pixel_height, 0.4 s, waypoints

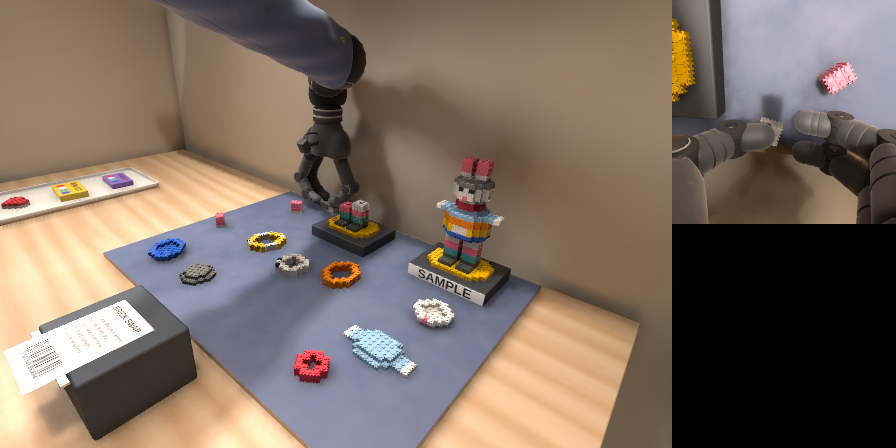R -14 328 797, 0 100 -1, -75 1 66, 15, tips 0 -20 159, 15 18 160, -15 19 160. Base. Camera 356, 1 43 90, 100 -2 0

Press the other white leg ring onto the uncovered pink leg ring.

R324204022500500500501t500500500i500501501m500500500 B500500500
